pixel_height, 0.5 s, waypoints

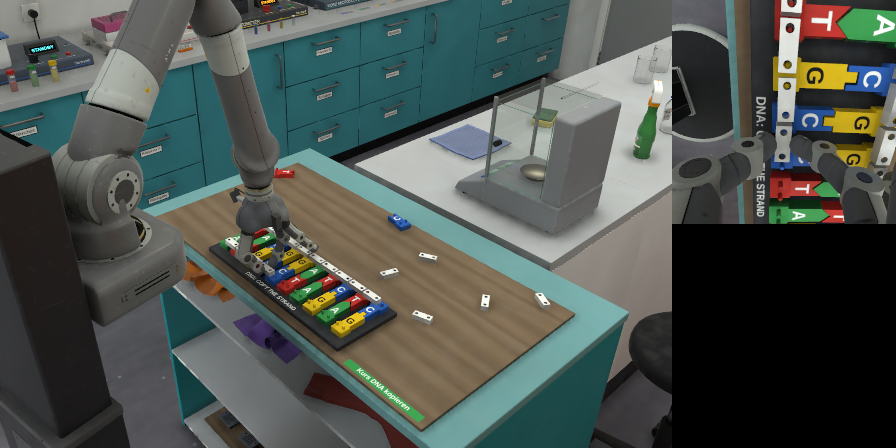R -160 883 1260, 2 100 1, 75 -3 66, 12, tips 0 -19 176, 30 116 165, 0 16 178, -30 114 166. Base. Camera 945, 0 53 85, 100 0 0

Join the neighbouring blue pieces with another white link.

R265261062500500500505t500499500i500500500m500502500r500501499 B500500500
